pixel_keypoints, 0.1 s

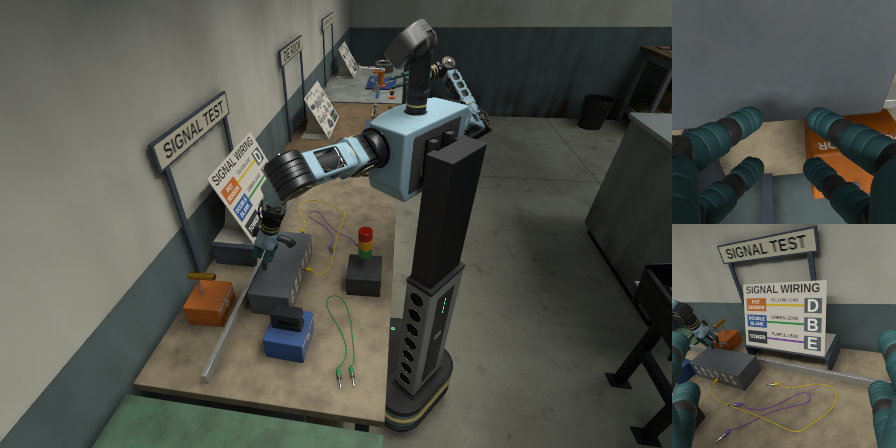R 271 -593 1533, -92 36 -18, -31 -37 88, 112, tips 19 -66 131, 19 66 131, -19 66 131, -19 -66 131. L -246 124 1227, -27 78 56, -22 52 -83, 26, tips 19 21 131, 19 -21 131, -19 -21 131, -19 21 131. Base. Camera 973, -3 -81 -59

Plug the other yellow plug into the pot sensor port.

R588276501 L420525482414575481420558488t500500500i500500499m500500500r500500500 B500500500
